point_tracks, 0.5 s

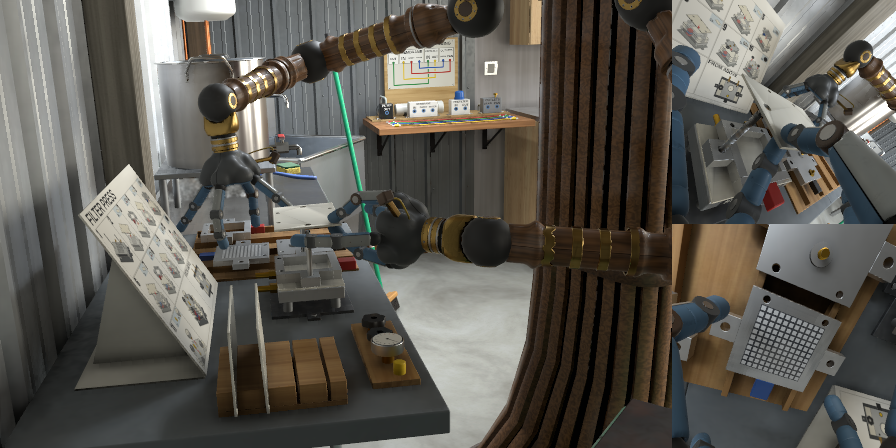R -212 14 1563, 14 96 23, -29 26 -92, 150, tips 0 -85 179, 146 0 158, 0 85 179, -146 0 158. L 2 -1 1260, -84 -10 53, -5 -96 -26, 0, tips 0 9 178, 115 0 177, -1 -8 178, -121 0 176. Base. Camera 484, -4 -97 -25
0: (229.7, 176.3, 1.536)
1: (254.2, 219.6, 1.642)
2: (222.4, 240.1, 1.485)
3: (0.000, -0.085, 0.179)
4: (0.146, 0.000, 0.158)
5: (0.000, 0.085, 0.179)
6: (-0.146, 0.000, 0.158)
10: (395.5, 229.7, 1.196)
11: (335.7, 217.3, 1.258)
12: (336.2, 228.1, 1.263)
13: (0.000, 0.009, 0.178)
14: (0.115, 0.000, 0.177)
15: (-0.001, -0.008, 0.178)
16: (-0.121, 0.000, 0.176)
base: (0.000, 0.000, 0.000)

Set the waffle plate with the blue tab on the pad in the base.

0: (229.8, 176.2, 1.537)
1: (254.2, 219.5, 1.642)
2: (222.5, 240.0, 1.485)
4: (0.145, 0.000, 0.158)
6: (-0.145, 0.000, 0.158)
10: (396.1, 240.2, 1.204)
11: (335.8, 225.9, 1.262)
12: (336.1, 236.6, 1.267)
13: (0.000, -0.009, 0.166)
15: (-0.001, 0.019, 0.159)
